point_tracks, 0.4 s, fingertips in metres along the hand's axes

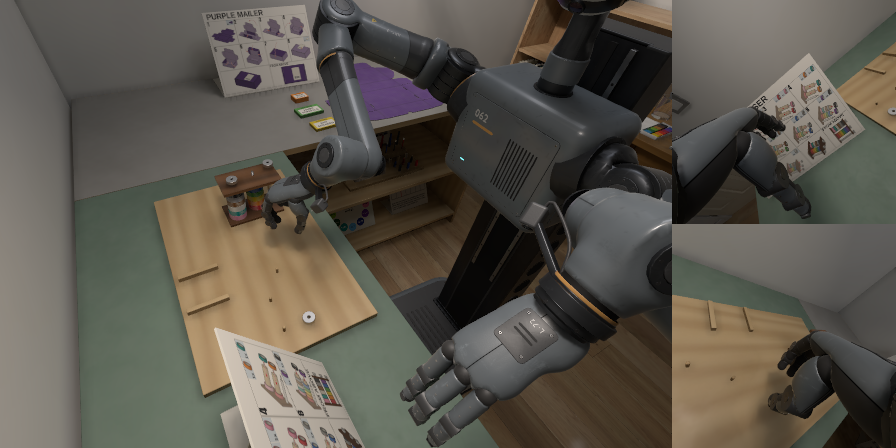R -108 1 760, -6 69 72, -94 -27 19, 38, tips 17 20 124, 26 74 124, 6 74 125, -13 41 66. L 138 173 390, -5 70 71, 90 -28 34, 96, tips 17 13 122, 29 -106 123, 6 -107 125, -18 -107 121. Base. Camera 660, 5 -70 -71
0: (282.8, 180.3, 0.674)
1: (297.8, 227.0, 0.755)
2: (273.6, 219.7, 0.766)
3 thumb: (0.017, 0.020, 0.124)
4 index: (0.026, 0.074, 0.124)
5 middle: (0.006, 0.074, 0.125)
6 ring: (-0.013, 0.041, 0.066)
10: (499.8, 324.9, 0.304)
11: (496.7, 356.7, 0.409)
12: (415.9, 401.8, 0.370)
13 thumb: (0.017, 0.013, 0.122)
14 index: (0.029, -0.106, 0.123)
15 middle: (0.006, -0.107, 0.125)
16 ring: (-0.018, -0.107, 0.121)
base: (0.000, 0.000, 0.000)

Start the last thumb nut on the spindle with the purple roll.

0: (294.7, 223.8, 0.637)
1: (310.3, 262.5, 0.727)
2: (282.5, 266.4, 0.717)
6 ring: (-0.013, 0.041, 0.067)
10: (500.0, 324.8, 0.304)
11: (496.8, 356.6, 0.409)
12: (415.9, 401.6, 0.370)
